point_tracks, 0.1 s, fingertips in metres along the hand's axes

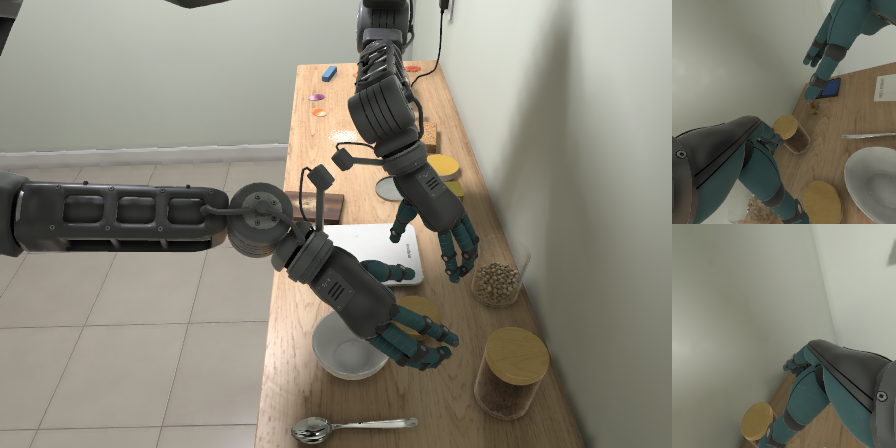R 107 99 586, 81 24 54, 29 64 -72, 96, tips 15 -10 124, 21 99 126, 4 104 125, -13 104 122. L 133 45 732, 3 73 68, -72 -45 52, 96, tips 15 10 124, 21 -103 125, 4 -104 125, -13 -104 122. Base. Camera 721, -3 -74 -67
0: (344.5, 289.3, 0.521)
1: (405.3, 271.9, 0.627)
2: (446.4, 345.7, 0.544)
3 thumb: (0.015, -0.010, 0.124)
4 index: (0.021, 0.099, 0.126)
5 middle: (0.004, 0.104, 0.125)
6 ring: (-0.013, 0.104, 0.122)
10: (432.4, 190.3, 0.650)
11: (393.7, 234.9, 0.762)
12: (457.3, 272.6, 0.701)
13 thumb: (0.015, 0.010, 0.124)
14 index: (0.021, -0.103, 0.125)
15 middle: (0.004, -0.104, 0.125)
16 ring: (-0.013, -0.104, 0.122)
base: (0.000, 0.000, 0.000)

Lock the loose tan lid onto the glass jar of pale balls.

0: (344.7, 302.2, 0.536)
1: (404.1, 283.0, 0.642)
2: (443.8, 356.4, 0.560)
3 thumb: (0.015, -0.010, 0.123)
4 index: (0.021, 0.103, 0.125)
6 ring: (-0.013, 0.105, 0.122)
10: (430.7, 203.0, 0.665)
11: (393.0, 244.9, 0.777)
12: (455.2, 282.7, 0.716)
13 thumb: (0.015, 0.009, 0.123)
